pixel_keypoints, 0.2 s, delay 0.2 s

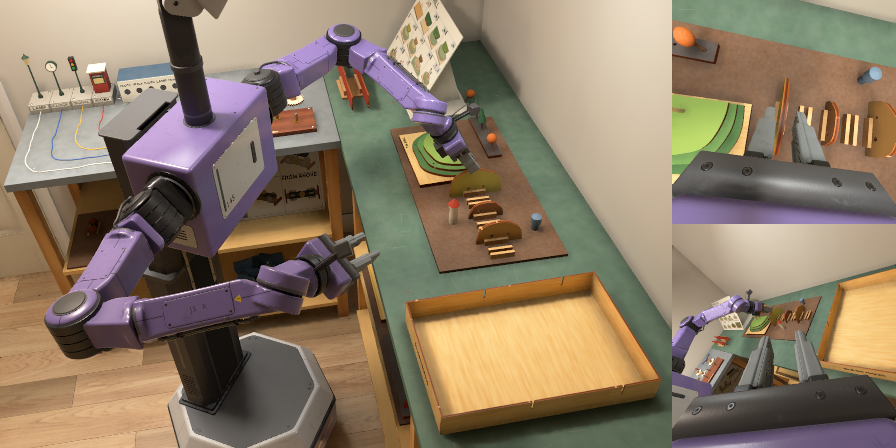R 49 44 1202, 65 -28 71, 61 74 -28, 30. L 352 -157 1776, 60 54 59, 14 66 -74, 24. Base. Camera 2053, -6 -74 -67

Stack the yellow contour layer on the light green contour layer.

R482569500 L613372506639421506634406506
